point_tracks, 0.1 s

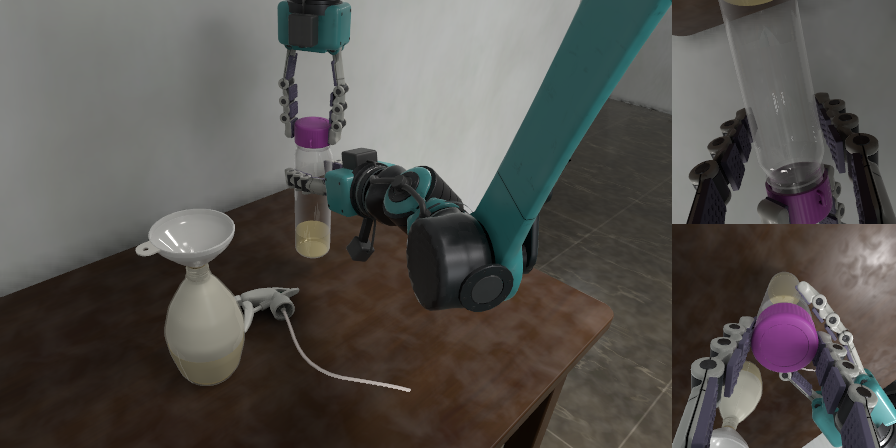R -32 -137 726, -4 86 51, 94 20 -27, 51. L -33 -75 764, -49 -22 84, -87 24 -44, 53. Camera 524, 3 -85 -52
0: (313.3, 35.7, 0.665)
1: (288.6, 121.3, 0.736)
2: (336.0, 128.9, 0.717)
10: (355.4, 184.8, 0.663)
11: (290.6, 176.9, 0.748)
12: (334.3, 167.1, 0.780)

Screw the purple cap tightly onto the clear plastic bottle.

0: (312.3, 37.1, 0.666)
1: (300.3, 119.5, 0.750)
2: (322.9, 133.2, 0.705)
10: (355.7, 184.7, 0.663)
11: (293.4, 175.5, 0.749)
12: (331.6, 167.0, 0.777)
